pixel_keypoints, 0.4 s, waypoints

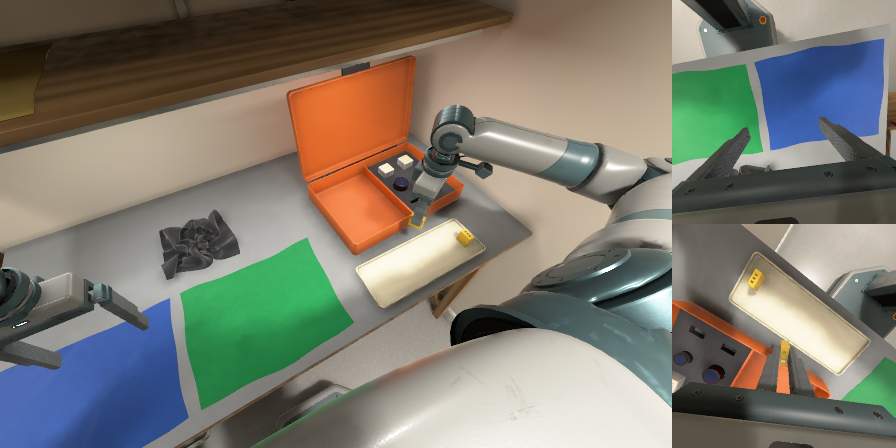R 215 -17 723, 0 61 79, -56 66 -51, 15. L -418 206 492, 0 61 79, -88 37 -29, 128. Base. Head -28 52. Camera 1474, 0 -61 -79

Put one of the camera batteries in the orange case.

R596413557583457548583468551 L208636500 B500500500
